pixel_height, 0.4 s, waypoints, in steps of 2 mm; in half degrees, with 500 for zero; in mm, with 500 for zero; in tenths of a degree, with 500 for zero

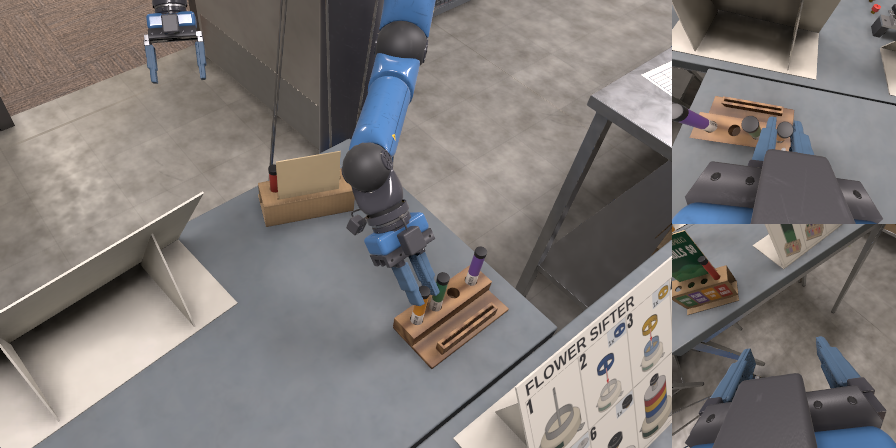R -307 811 1044, 11 70 -70, -99 0 -16, 88. L 161 838 537, 43 71 -56, -79 0 -61, 23. Base. Camera 1853, 2 78 63, 100 -2 0

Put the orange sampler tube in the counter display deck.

R178074521 L422291508500500500492 B500500500
